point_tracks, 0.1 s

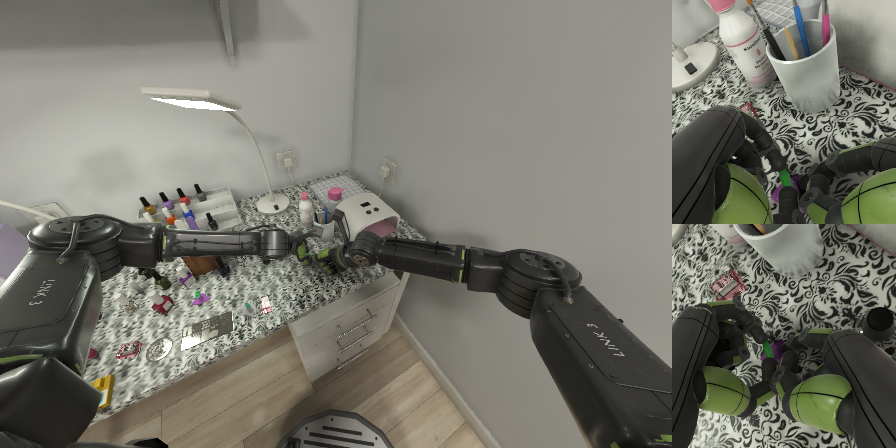R -81 127 658, -86 46 23, 23 -6 97, 0, tips 33 78 95, 29 109 121, 5 40 64, -10 37 59, -22 37 55. L -91 103 712, 29 68 68, 17 66 -73, 7, tips 18 -30 107, 18 -60 107, 6 -44 67, -10 -40 60, -21 -40 54. Base. Head 7 42. Camera 1331, 0 -74 -68
0: (342.7, 248.5, 0.631)
1: (306.2, 267.1, 0.649)
2: (308.6, 265.4, 0.668)
3: (0.033, 0.078, 0.095)
4: (0.029, 0.109, 0.121)
5: (0.005, 0.040, 0.064)
6: (-0.010, 0.037, 0.059)
7: (-0.022, 0.037, 0.055)
10: (290.5, 230.7, 0.631)
11: (306.7, 258.6, 0.702)
12: (306.1, 252.1, 0.722)
13: (0.018, -0.030, 0.107)
14: (0.018, -0.060, 0.107)
15: (0.006, -0.044, 0.067)
16: (-0.010, -0.040, 0.060)
17: (-0.021, -0.040, 0.054)
base: (0.000, 0.000, 0.000)
head: (0.120, 0.739)

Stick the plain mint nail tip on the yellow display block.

0: (342.9, 249.3, 0.632)
1: (306.5, 268.1, 0.650)
2: (308.9, 266.5, 0.669)
4: (0.025, 0.113, 0.120)
10: (289.9, 229.0, 0.626)
11: (306.3, 256.8, 0.699)
12: (305.7, 251.1, 0.716)
13: (0.018, -0.032, 0.105)
14: (0.018, -0.057, 0.106)
15: (0.006, -0.044, 0.064)
16: (-0.010, -0.041, 0.058)
17: (-0.021, -0.041, 0.052)
head: (0.118, 0.738)
